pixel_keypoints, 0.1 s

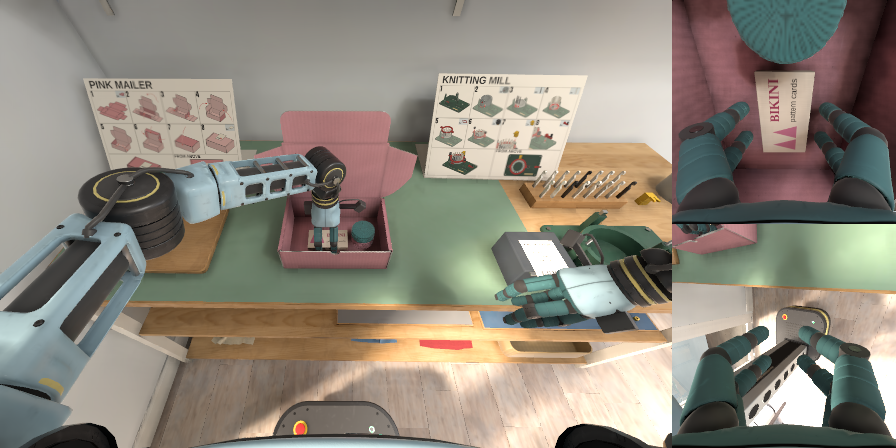R 300 141 428, -53 47 70, 85 29 44, 30, tips 19 -23 131, 19 23 131, -19 23 131, -19 -23 131. L -24 30 678, 0 63 78, 0 78 -63, 72, tips 19 44 131, 19 -44 131, -19 -44 131, -19 44 131. Base. Head 0 51. Camera 1372, 0 -63 -78

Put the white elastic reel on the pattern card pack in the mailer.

R770593499670622500686629500i500501500m500500500r500501500 L487443426488522429488475442t500500500i500499500m500500500r500501500 B500500500
